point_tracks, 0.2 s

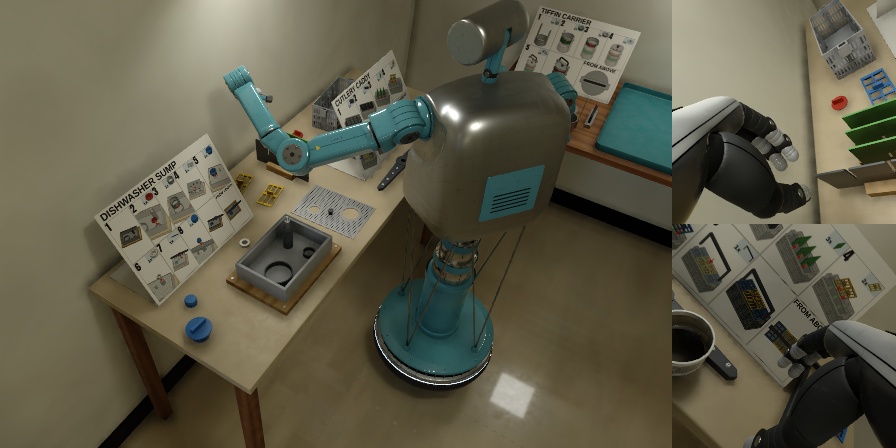R 413 -396 1987, -13 66 74, -90 -40 20, 76, tips 15 2 125, 24 93 126, 7 92 126. L -257 -339 1751, -4 70 71, -8 71 -70, 23, tips 15 -28 125, 24 -66 125, 7 -66 125. Base. Camera 1241, 4 -70 -71
0: (458.4, 86.2, 1.898)
1: (460.9, 118.8, 1.978)
2: (436.3, 109.2, 1.997)
3: (0.015, 0.002, 0.125)
4: (0.024, 0.093, 0.126)
5: (0.007, 0.092, 0.126)
10: (252.1, 84.1, 1.666)
11: (253.5, 121.1, 1.736)
12: (256.0, 113.3, 1.767)
13: (0.015, -0.028, 0.125)
14: (0.024, -0.066, 0.125)
15: (0.007, -0.066, 0.125)
base: (0.000, 0.000, 0.000)

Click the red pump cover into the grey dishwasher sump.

0: (453.9, 93.9, 1.876)
1: (457.5, 126.1, 1.963)
2: (427.9, 116.1, 1.971)
3: (0.015, -0.006, 0.125)
4: (0.024, 0.101, 0.125)
5: (0.007, 0.100, 0.126)
15: (0.007, -0.067, 0.125)
